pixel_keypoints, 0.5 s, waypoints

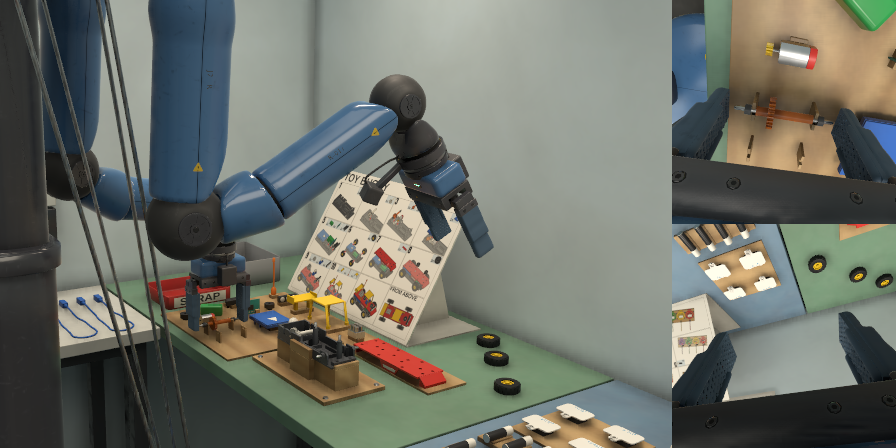R 178 19 1269, 43 80 41, -45 -21 87, 94. L -226 182 1709, -3 97 23, 82 -11 56, 94. Base. Camera 595, 2 -97 -23

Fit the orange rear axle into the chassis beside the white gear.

R590414501 L382550500404633497361646503 B500500500
